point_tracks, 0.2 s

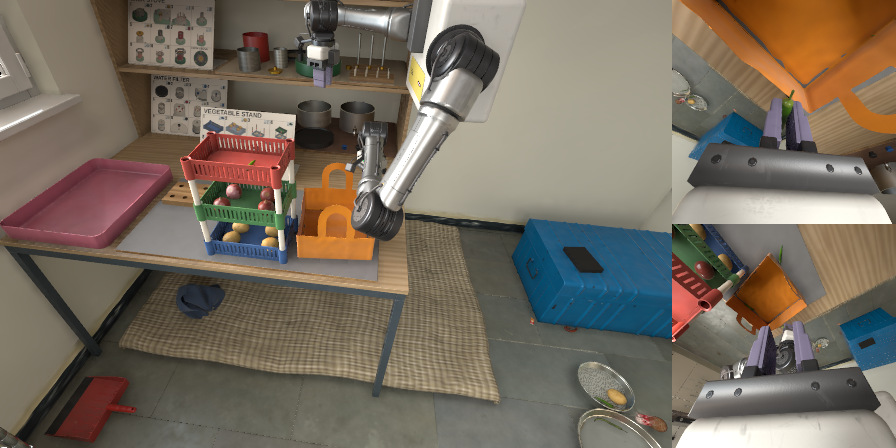R -41 -442 1034, -4 77 63, 51 -53 68, 24. L 112 -141 1126, -3 77 64, -55 -55 63, 10. Base. Camera 813, 4 -77 -63
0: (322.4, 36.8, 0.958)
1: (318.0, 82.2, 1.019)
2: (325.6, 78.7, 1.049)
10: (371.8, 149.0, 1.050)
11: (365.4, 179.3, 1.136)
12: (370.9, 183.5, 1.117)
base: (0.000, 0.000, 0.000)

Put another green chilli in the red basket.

0: (322.3, 36.7, 0.958)
1: (317.9, 82.1, 1.019)
2: (325.5, 78.6, 1.049)
10: (359.5, 139.5, 1.016)
11: (353.7, 172.0, 1.100)
12: (359.5, 175.4, 1.084)
